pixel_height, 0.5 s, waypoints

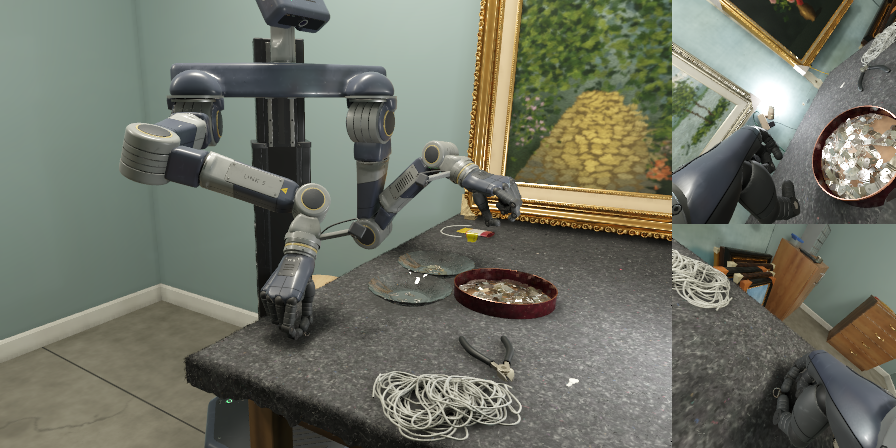R -63 394 773, 8 100 -3, -41 0 -91, 0, tips 17 36 106, 19 55 107, 7 45 63, -10 42 56, -22 42 51. L 369 261 1026, 44 86 -26, -36 43 83, 18, tips 17 -24 107, 17 -70 108, 6 -44 74, -10 -40 66, -22 -39 59. Camera 392, 0 24 97, 100 0 0

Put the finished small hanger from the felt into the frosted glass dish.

R298324019500500500500t501505497i501496498m500500500r499501499l500500500 L506224131500500500501t500500500i500500500m500500499r500500500l500500500
